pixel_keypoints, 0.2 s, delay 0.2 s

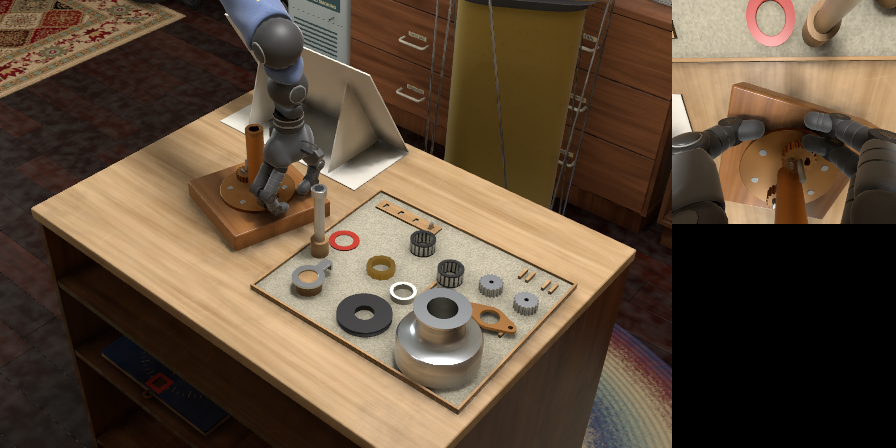R -92 -49 1862, -1 78 63, -70 44 -57, 45, tips 0 -35 159, 15 33 160, -15 33 160. Base. Camera 1175, 0 -78 -62

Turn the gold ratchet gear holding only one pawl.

R457385505468449503447467505t500500500i500500500m500494498 B500500500
